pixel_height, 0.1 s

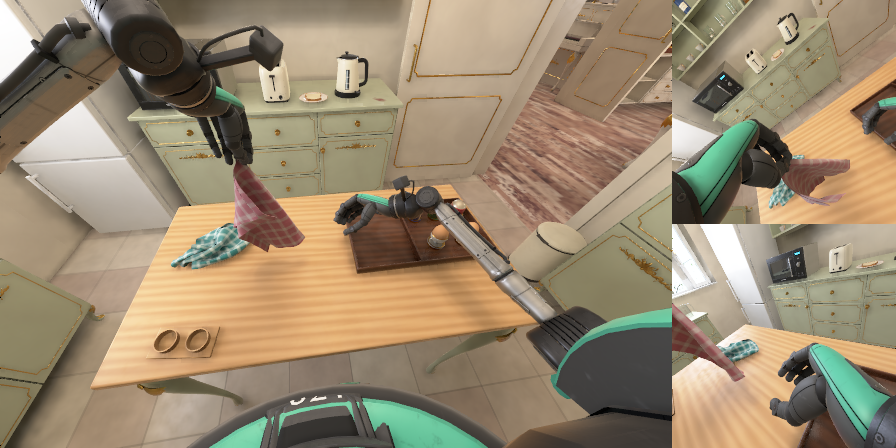R 21 443 405, -72 61 -34, -43 0 90, 34, tips 15 23 124, 21 71 126, 4 72 126, -13 72 122, -27 74 110. L -161 216 350, 1 100 -1, 12 -1 -99, 0, tips 15 -49 120, 21 -57 125, 4 -57 124, -13 -54 121, -28 -56 109. Base. Head -8 46. Camera 565, 0 74 68, 100 0 0

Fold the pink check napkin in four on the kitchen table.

R341224120498502505514t500492500i500508500m500508500r500508500l500508500 L243159349t502494497i499508497m500503499r500500500l500500500 B500500500
